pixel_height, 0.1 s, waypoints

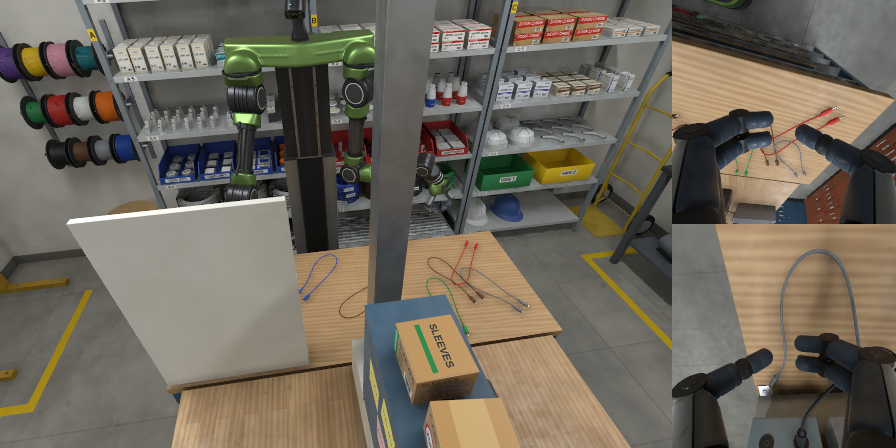R -527 1021 823, 1 100 -6, 98 0 19, 21, tips 0 -20 129, 12 19 130, -12 18 131. L 409 962 1262, 6 97 -22, 96 0 29, 21, tips 0 20 129, 12 -19 131, -12 -19 131. Base. Camera 1113, -2 63 78, 100 3 0

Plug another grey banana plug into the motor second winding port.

R196310070507504500499t500500500i500500500m500500499 L438211152500500501499t500500500i500500500m500499500 B500500500
